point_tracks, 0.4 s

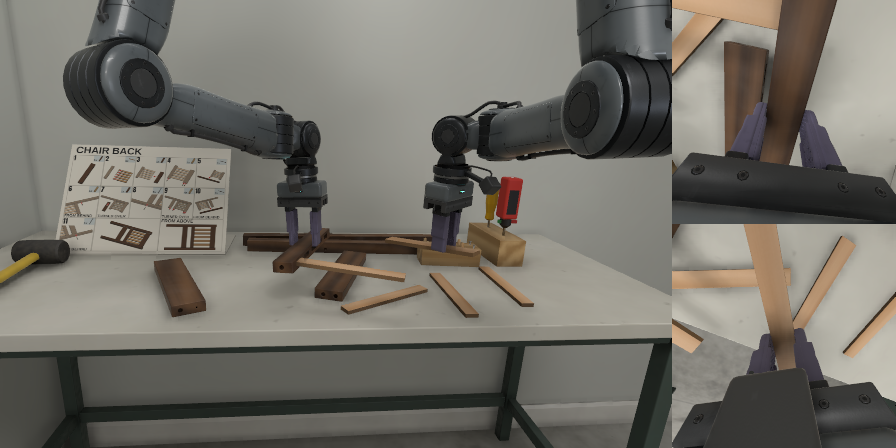R 213 38 781, -3 96 29, 73 -18 66, 25. L -66 32 844, 3 97 23, -97 -3 25, 39. Base. Camera 349, 4 -97 -25
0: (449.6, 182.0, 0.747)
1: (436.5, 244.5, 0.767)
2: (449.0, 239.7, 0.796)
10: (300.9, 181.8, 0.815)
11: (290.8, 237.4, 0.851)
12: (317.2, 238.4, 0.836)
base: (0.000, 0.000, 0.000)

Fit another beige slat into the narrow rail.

0: (410.2, 167.6, 0.730)
1: (407.9, 231.9, 0.749)
2: (409.2, 229.3, 0.768)
10: (300.8, 181.5, 0.815)
11: (299.5, 237.5, 0.846)
12: (308.4, 237.8, 0.841)
